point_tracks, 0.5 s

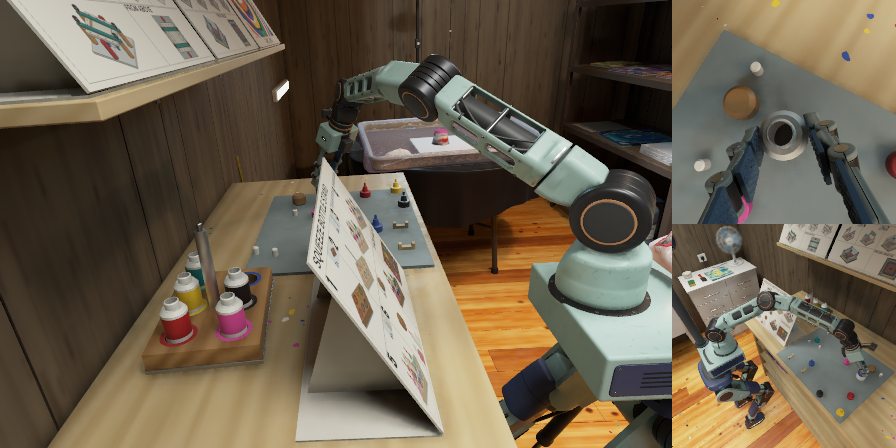R -37 -137 1321, -26 69 68, 73 -32 60, 43. Base. Camera 1342, -7 -91 -40
0: (333.0, 143.6, 1.240)
1: (314.4, 179.3, 1.302)
2: (330.3, 173.8, 1.340)
base: (0.000, 0.000, 0.000)

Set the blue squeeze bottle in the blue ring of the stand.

0: (328.5, 133.3, 1.207)
1: (310.3, 170.6, 1.270)
2: (326.1, 165.4, 1.306)
